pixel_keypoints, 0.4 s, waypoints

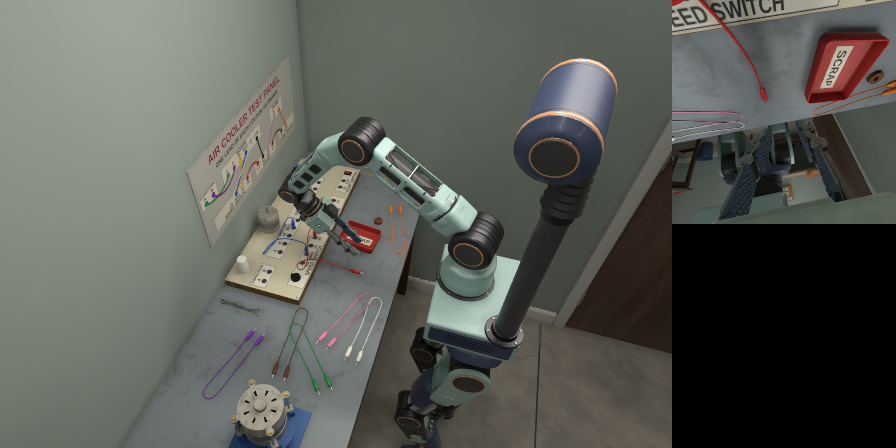R 58 65 1511, 68 61 42, 21 -70 68, 44. Base. Camera 1245, -2 -69 -72

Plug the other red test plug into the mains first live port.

R489520530514562516520542515 B500500500
